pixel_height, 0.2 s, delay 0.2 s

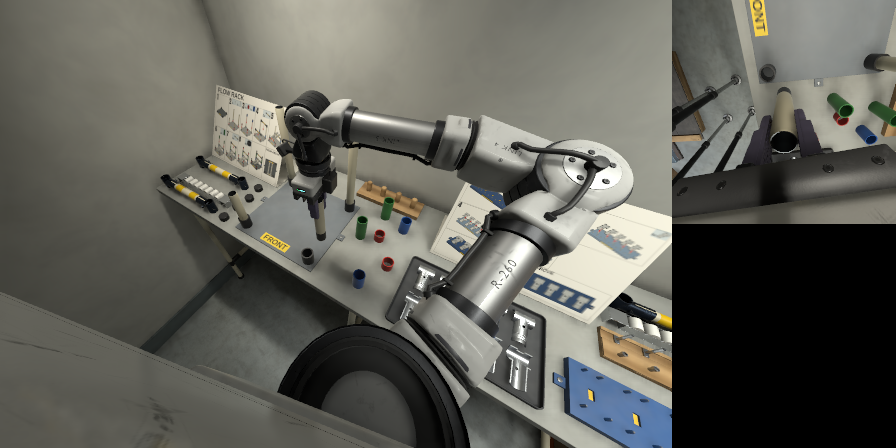R -43 397 378, 1 100 1, 41 -1 91, 27. Base. Camera 621, 0 77 64, 100 0 0

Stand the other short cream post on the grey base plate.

R301224177500516501489 B500500500
